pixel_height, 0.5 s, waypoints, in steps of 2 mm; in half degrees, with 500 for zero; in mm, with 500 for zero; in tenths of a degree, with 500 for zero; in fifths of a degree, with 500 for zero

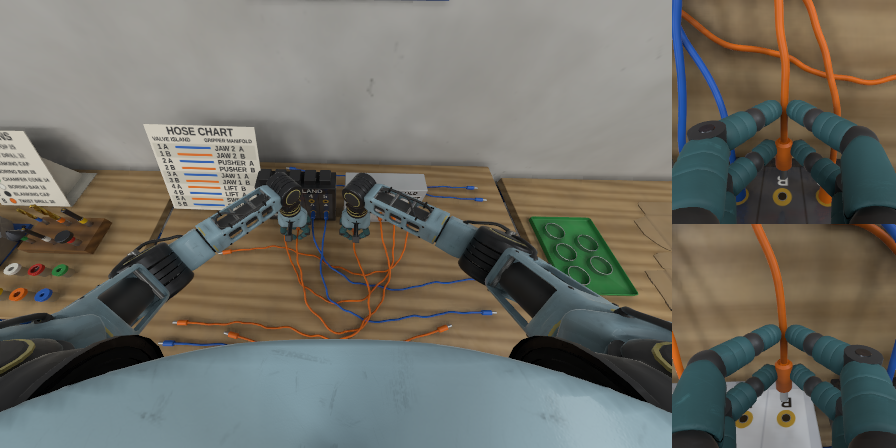R 59 654 350, 0 100 1, -100 0 5, 2, tips 19 -10 130, 19 9 130, -19 12 131, -19 -12 131. L -128 656 354, 0 100 1, -100 0 1, 3, tips 19 9 131, 19 -9 131, -19 -13 132, -19 13 131. Base. Head 0 60. Camera 1575, 0 86 50, 100 0 0

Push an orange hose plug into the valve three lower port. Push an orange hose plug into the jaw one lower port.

R353227459501497500498t500518490i500475485m500471483r500529484 L297227458501501500497t500492497i500512494m500514494r500486494 B500500500
